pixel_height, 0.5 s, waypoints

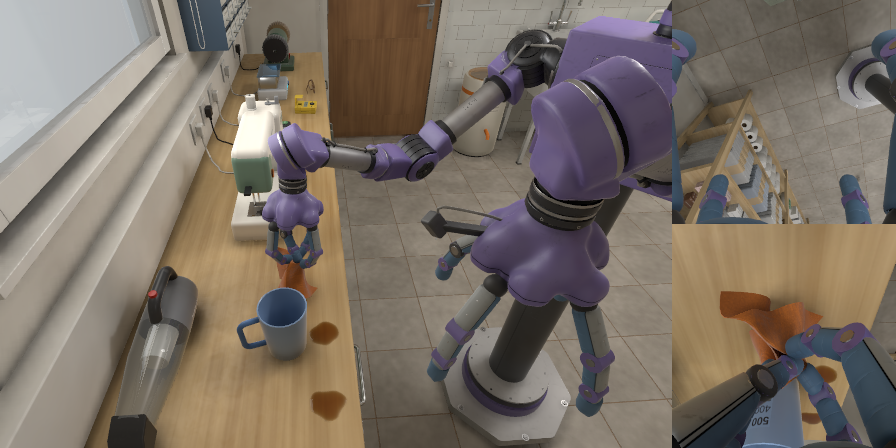R -104 648 664, -5 99 -15, 75 -6 -66, 0, tips 0 13 172, 15 1 173, 1 31 175, -17 -1 168. L 208 408 293, 0 100 0, -51 0 86, 195, tips 0 110 179, 110 0 179, 0 -110 179, -110 0 179. Camera 748, -1 64 77, 100 1 0

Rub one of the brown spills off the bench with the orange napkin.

R309268100491540498500t500511492i479499487m499475486r502500499 L515335340500498500500
